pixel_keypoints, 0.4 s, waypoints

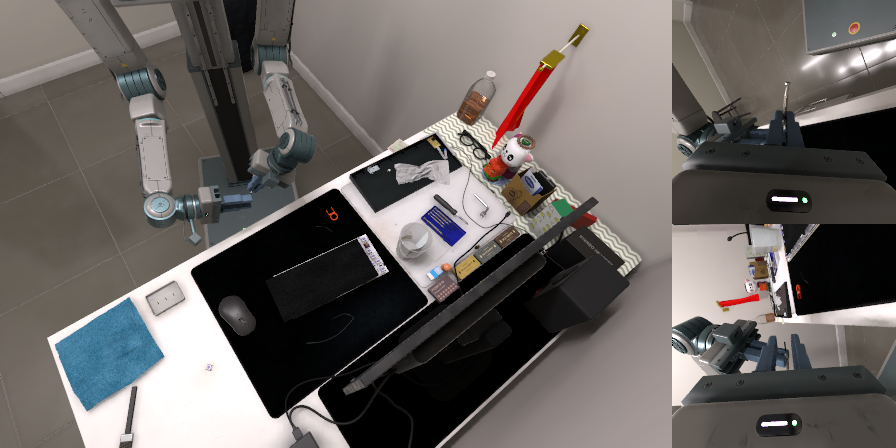R -238 -59 963, 89 -13 44, -32 48 81, 20. L -224 -101 982, -64 39 66, 76 33 55, 4. Camera 1720, 6 -46 -89

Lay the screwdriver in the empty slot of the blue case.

R359474495407461498406471492 L442410498420445496415442500
